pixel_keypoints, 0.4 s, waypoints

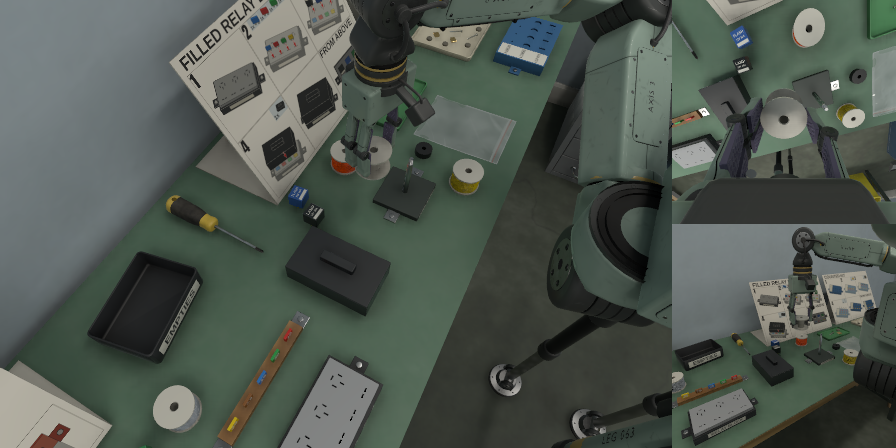R 57 -113 682, 2 53 85, 74 -58 34, 53. Base. Camera 694, -1 -53 -85

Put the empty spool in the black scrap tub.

R440355437433462447466425446 B500500500
